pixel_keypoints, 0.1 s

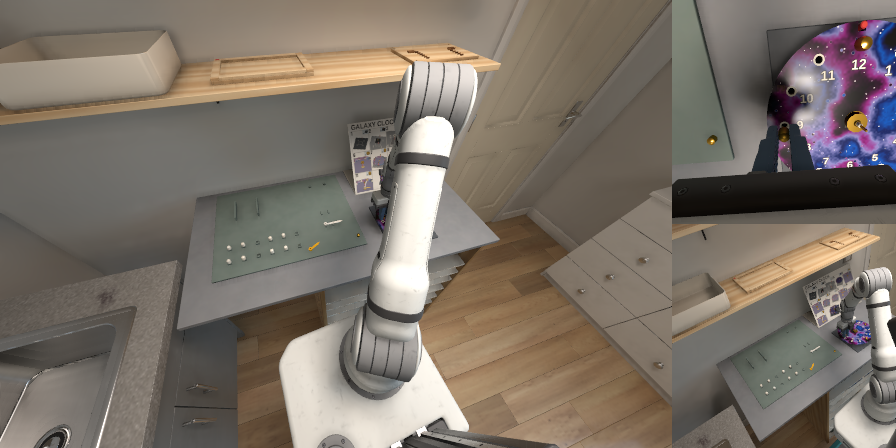R 185 -32 865, 0 64 77, 96 -22 18, 12. Base. Head -21 50. Camera 705, 0 -65 -76

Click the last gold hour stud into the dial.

R552454505544488506549487503 B500500500
